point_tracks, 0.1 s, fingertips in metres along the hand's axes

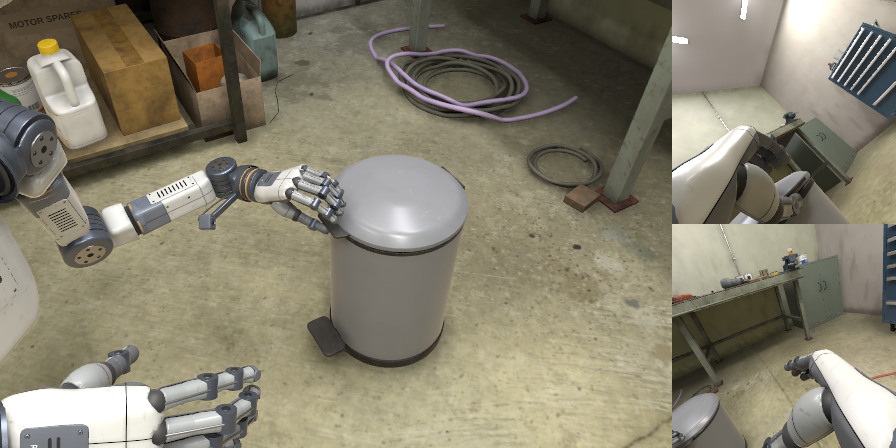R -126 120 476, 35 -12 93, 93 11 -34, 96, tips 15 -12 123, 21 106 124, 4 106 125, -13 107 122, -28 104 102. L -15 -5 962, 83 56 6, -32 38 87, 40, tips 15 -19 125, 21 -74 125, 4 -75 125, -12 -75 122, -28 -77 109. Camera 1038, 0 -72 -69
0: (70.5, 435.3, 0.365)
1: (126.5, 355.1, 0.496)
2: (245.1, 382.7, 0.456)
3 thumb: (0.015, -0.012, 0.123)
4 index: (0.021, 0.106, 0.124)
5 middle: (0.004, 0.106, 0.125)
6 ring: (-0.013, 0.107, 0.122)
7 little: (-0.028, 0.104, 0.102)
10: (266.2, 180.1, 0.955)
11: (320.8, 227.0, 0.988)
12: (331.8, 213.2, 0.936)
13 thumb: (0.015, -0.019, 0.125)
14 index: (0.021, -0.074, 0.125)
15 middle: (0.004, -0.075, 0.125)
16 ring: (-0.012, -0.075, 0.122)
17 little: (-0.028, -0.077, 0.109)

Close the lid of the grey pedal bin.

10: (266.4, 182.5, 0.959)
11: (321.2, 228.8, 0.992)
12: (331.5, 215.7, 0.940)
13 thumb: (0.015, -0.020, 0.124)
14 index: (0.021, -0.075, 0.125)
